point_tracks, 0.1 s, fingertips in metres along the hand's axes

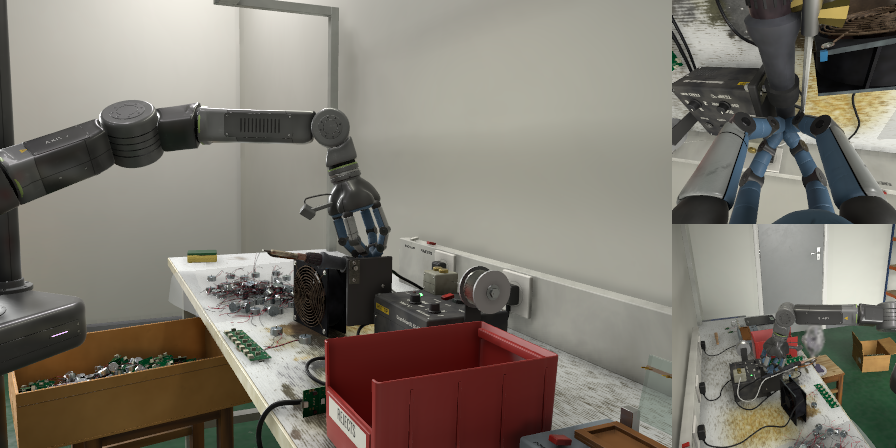R 64 60 1104, 29 95 7, 39 -19 90, 0, tips 0 -7 143, 8 2 144, -2 9 144, -11 0 145. Camera 349, 1 -99 -12
0: (350.3, 194.2, 1.095)
1: (366.8, 255.4, 1.095)
2: (370.4, 252.9, 1.113)
3 thumb: (0.000, -0.007, 0.143)
4 index: (0.008, 0.002, 0.144)
5 middle: (-0.002, 0.009, 0.144)
6 ring: (-0.011, 0.000, 0.145)

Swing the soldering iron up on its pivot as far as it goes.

0: (350.3, 194.6, 1.095)
1: (366.9, 255.8, 1.095)
2: (370.4, 253.2, 1.113)
3 thumb: (0.000, -0.005, 0.142)
4 index: (0.001, 0.000, 0.140)
5 middle: (0.000, 0.001, 0.140)
6 ring: (-0.001, 0.000, 0.141)
